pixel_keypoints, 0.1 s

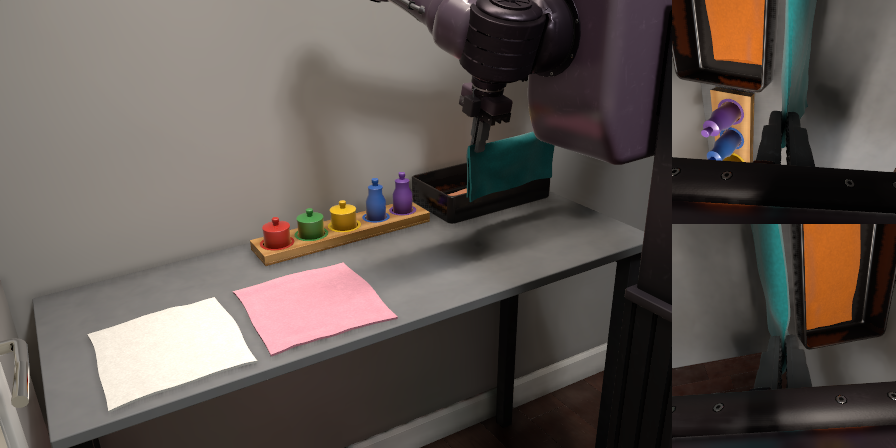R 466 -211 1478, -3 82 57, -44 -52 73, 4. L 300 -167 1407, -4 82 57, 45 52 -73, 5. Base. Camera 646, -7 -91 -41

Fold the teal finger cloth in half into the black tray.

R720277517710354520705348517 L652297517643375520638370517 B500500500
